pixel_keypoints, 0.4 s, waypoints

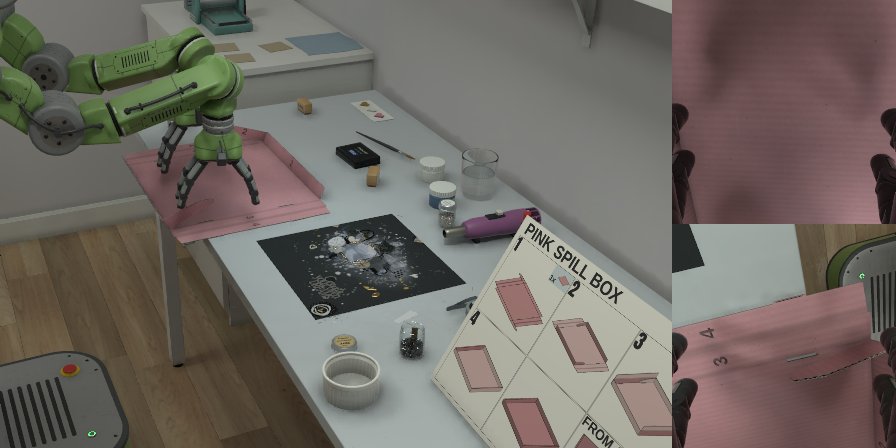R -238 -56 1833, -7 86 50, -97 5 -23, 126, tips 18 -74 147, 18 74 147, -18 74 146, -18 -74 146. L -312 -142 2021, -4 89 46, 91 -16 39, 126, tips 19 74 146, 18 -74 147, -18 -75 147, -18 74 147. Base. Camera 1651, 1 -88 -48

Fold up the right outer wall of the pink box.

R381393483411479477342463495t500500500i500500500m500500501r500500500 L336345494363419493302424491t500500500i500499500r500500500 B500500500
